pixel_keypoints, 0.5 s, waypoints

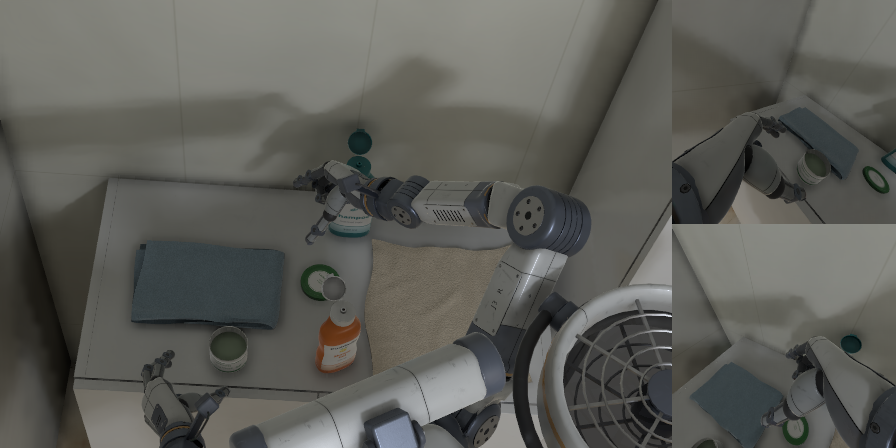R -48 -25 1700, -66 50 56, -20 -83 51, 64, tips 15 -7 124, 15 101 125, 6 44 74, -10 40 66, -21 39 60. L -219 236 1656, 36 -26 90, 87 45 -21, 88, tips 15 4 124, 24 -98 126, 6 -98 125, -10 -40 66, -22 -39 60. Camera 1625, 8 -54 -83

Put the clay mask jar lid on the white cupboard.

done
